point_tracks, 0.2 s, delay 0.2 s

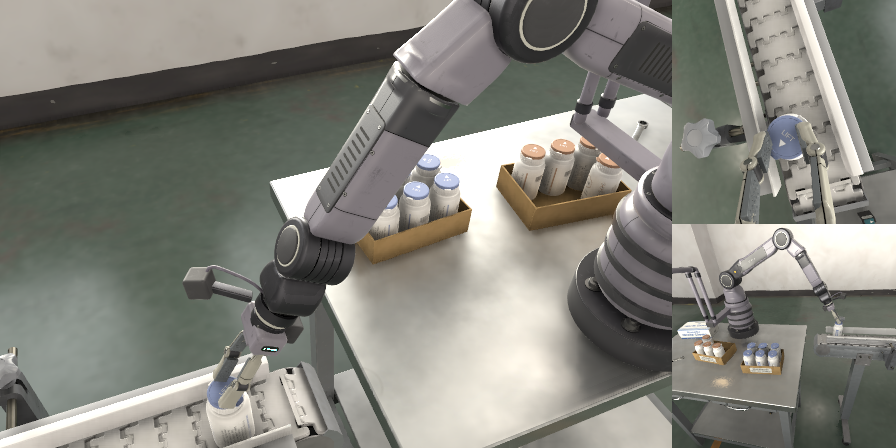R -119 174 651, -50 74 45, -32 -63 70, 25. Camera 683, 0 -74 -67
0: (276.1, 306.8, 0.598)
1: (231.0, 397.9, 0.636)
2: (223.2, 364.6, 0.667)

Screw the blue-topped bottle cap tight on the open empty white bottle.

0: (275.5, 343.2, 0.577)
1: (222.2, 402.3, 0.644)
2: (238.5, 369.5, 0.675)
